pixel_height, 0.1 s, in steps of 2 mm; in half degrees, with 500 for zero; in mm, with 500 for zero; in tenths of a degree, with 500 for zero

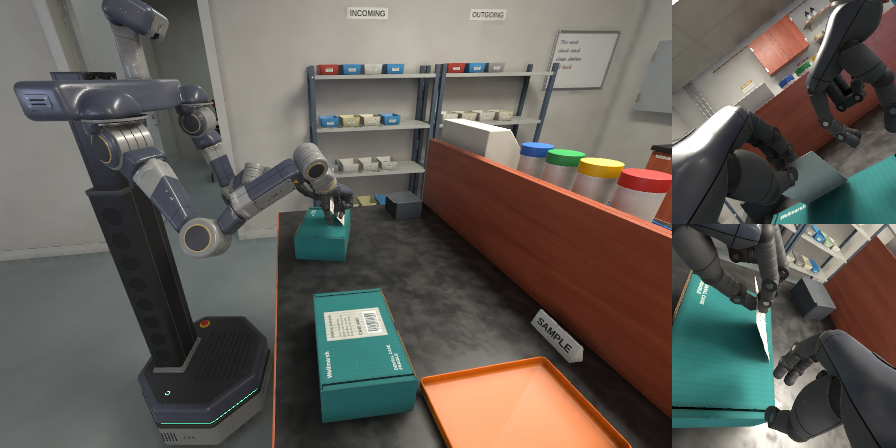R -11 373 814, 3 100 7, 50 -8 86, 30, tips 15 24 125, 24 69 125, 7 70 125, -10 40 67, -22 39 60. L -46 346 915, 70 71 -4, -71 71 5, 0, tips 16 -41 123, 23 -52 125, 6 -52 124, -10 -42 56, -22 -42 51. Base. Camera 1337, -1 44 90, 100 2 0

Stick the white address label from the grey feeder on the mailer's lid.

R334215478499498500501t500500500i500500500m500500500r500501499l500500500 L317201486500500500500t500493497i499504498m499503499r500500500l501500500 B500500500
